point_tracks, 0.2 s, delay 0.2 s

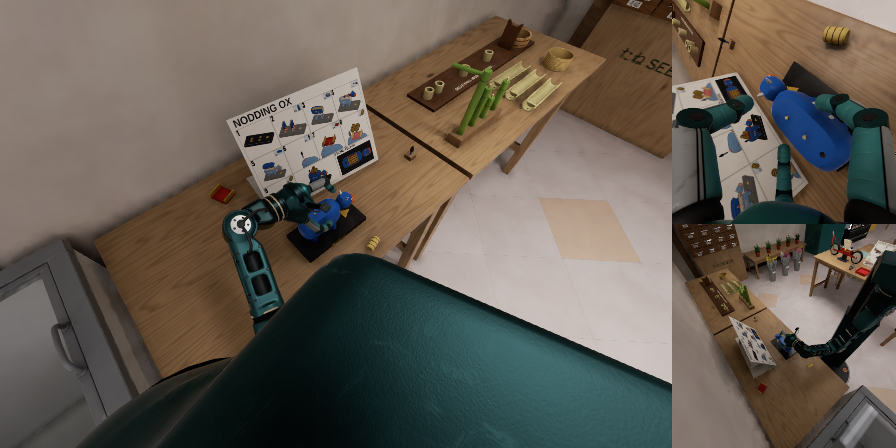R -37 -49 752, 52 -2 86, -52 78 33, 82, tips 0 -49 152, 43 25 152, -43 25 152. Base. Head -64 58. Camera 747, 0 -53 -85
0: (291.1, 201.9, 0.649)
1: (331.0, 188.0, 0.735)
2: (311.1, 219.5, 0.769)
3: (0.000, -0.049, 0.152)
4: (0.043, 0.025, 0.152)
5: (-0.043, 0.025, 0.152)
base: (0.000, 0.000, 0.000)
head: (-1.113, 1.013)

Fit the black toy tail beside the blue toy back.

0: (288.6, 189.9, 0.611)
1: (327.5, 182.4, 0.702)
2: (313.4, 205.1, 0.725)
3: (0.000, -0.029, 0.153)
4: (0.028, 0.016, 0.152)
5: (-0.028, 0.016, 0.153)
